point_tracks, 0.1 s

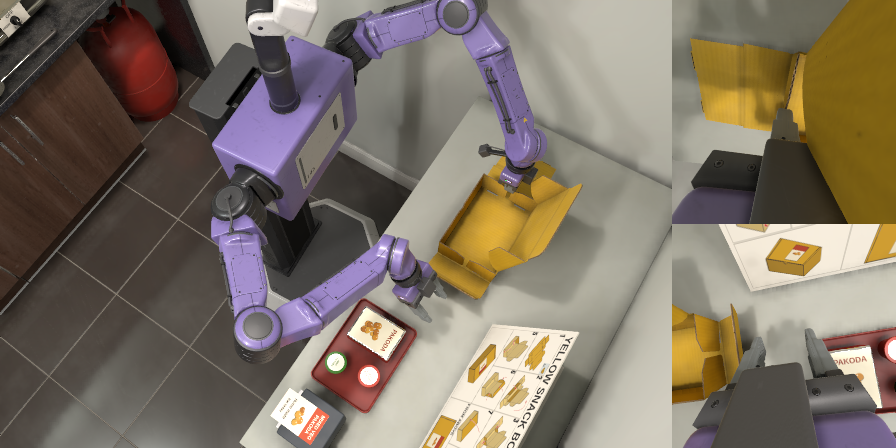R 227 191 1444, 51 60 61, -56 77 -29, 58. L 454 -96 1599, 9 41 91, -57 77 -29, 0. Base. Camera 1531, -8 -40 -91
0: (409.1, 276.2, 1.371)
1: (440.1, 290.9, 1.456)
2: (422.9, 317.9, 1.433)
10: (517.9, 162.9, 1.490)
11: (508.0, 188.8, 1.596)
12: (511.7, 183.0, 1.602)
base: (0.000, 0.000, 0.000)

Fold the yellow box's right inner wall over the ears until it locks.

0: (414.3, 272.9, 1.381)
1: (444.6, 287.7, 1.466)
2: (427.6, 314.4, 1.444)
10: (517.9, 166.1, 1.506)
11: (507.1, 191.0, 1.612)
12: (510.8, 185.2, 1.618)
